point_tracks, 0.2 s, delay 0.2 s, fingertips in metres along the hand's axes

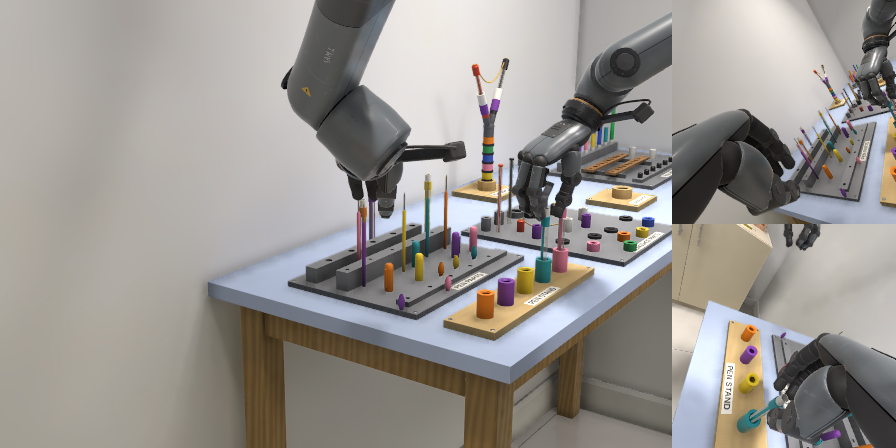R 321 -23 1403, -2 97 25, -93 7 -37, 20, tips 17 29 124, 25 65 125, 6 65 125, -13 40 66. L 58 -32 1129, 11 68 72, 9 72 -69, 14, tips 17 -32 124, 25 -62 124, 6 -62 125, -14 -63 121. Camera 491, -1 -96 -28
0: (553.5, 128.9, 1.373)
1: (557.9, 206.8, 1.410)
2: (535.8, 208.6, 1.395)
3 thumb: (0.017, 0.029, 0.124)
4 index: (0.025, 0.065, 0.125)
5 middle: (0.006, 0.065, 0.125)
6 ring: (-0.013, 0.040, 0.066)
10: (375.5, 121.4, 1.043)
11: (384.7, 206.4, 1.117)
12: (381.3, 187.0, 1.141)
13 thumb: (0.017, -0.032, 0.124)
14 index: (0.025, -0.062, 0.124)
15 middle: (0.006, -0.062, 0.125)
16 ring: (-0.014, -0.063, 0.121)

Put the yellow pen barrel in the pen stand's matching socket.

0: (540.8, 101.3, 1.385)
1: (545.8, 179.3, 1.421)
2: (522.6, 180.4, 1.409)
3 thumb: (0.017, 0.028, 0.124)
4 index: (0.026, 0.065, 0.125)
10: (375.8, 121.3, 1.043)
11: (385.0, 206.3, 1.117)
12: (381.5, 186.9, 1.141)
13 thumb: (0.017, -0.031, 0.123)
14 index: (0.025, -0.062, 0.125)
15 middle: (0.006, -0.063, 0.125)
16 ring: (-0.014, -0.062, 0.121)
